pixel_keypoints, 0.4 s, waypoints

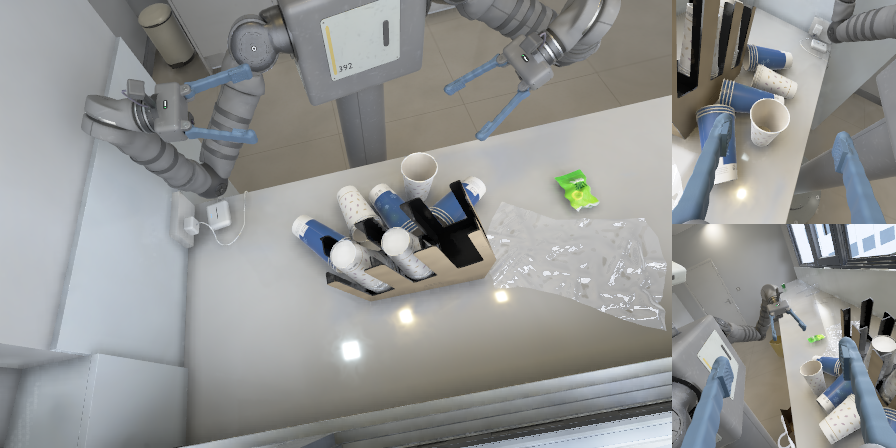R -163 -222 650, 99 -13 3, 13 95 -27, 124. L 284 -245 769, -67 52 53, -40 -86 33, 118. Camera 866, -16 -45 -88

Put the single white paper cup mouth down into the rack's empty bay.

R346331500409270500414371500 L623353605579378630603440614
